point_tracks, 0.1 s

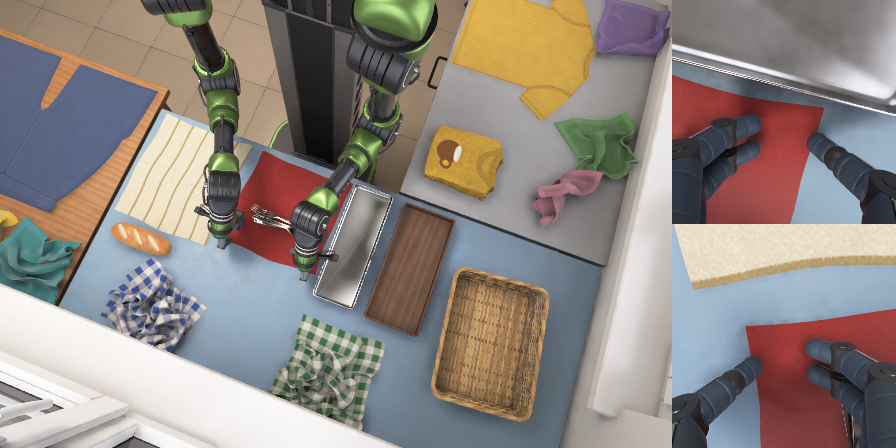R -303 22 1272, -1 23 97, 35 -91 22, 36, tips 0 -27 145, 12 26 147, -12 26 147. L -79 108 1253, -1 24 97, -21 95 -23, 38, tips 0 28 146, 12 -27 147, -12 -27 147. Base. Camera 1268, 1 -23 -97
0: (221.6, 221.0, 1.155)
1: (227.9, 239.3, 1.266)
2: (235.6, 222.1, 1.278)
3: (0.000, -0.027, 0.145)
4: (0.012, 0.026, 0.147)
5: (-0.012, 0.026, 0.147)
10: (305.3, 253.4, 1.137)
11: (305.6, 270.0, 1.247)
12: (310.0, 250.7, 1.260)
13: (0.000, 0.028, 0.146)
14: (0.012, -0.027, 0.147)
15: (-0.012, -0.027, 0.147)
base: (0.000, 0.000, 0.000)

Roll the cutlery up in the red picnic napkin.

0: (222.2, 221.1, 1.158)
1: (228.3, 239.5, 1.268)
2: (236.1, 222.1, 1.281)
3: (0.000, -0.027, 0.146)
4: (0.012, 0.026, 0.146)
5: (-0.012, 0.026, 0.146)
10: (305.3, 253.9, 1.140)
11: (305.6, 270.4, 1.250)
12: (309.9, 251.2, 1.263)
